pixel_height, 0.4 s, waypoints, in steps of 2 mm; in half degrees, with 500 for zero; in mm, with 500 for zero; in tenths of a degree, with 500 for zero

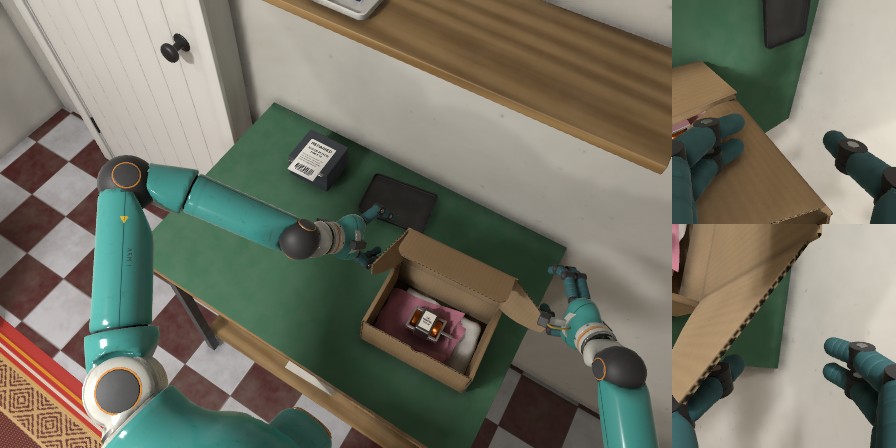R 417 954 421, -6 58 81, 17 -79 58, 64, tips 0 -41 146, 12 40 147, -12 40 146. L 103 972 554, 71 60 38, 27 -72 63, 65, tips 0 41 145, 12 -40 147, -12 -41 147. Base. Camera 2007, 0 86 51, 100 0 0

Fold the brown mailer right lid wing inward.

R538300526500527511501t500500500i500500500m500501500 L384235518500500500501t500500500i500500500m500501500 B500500500
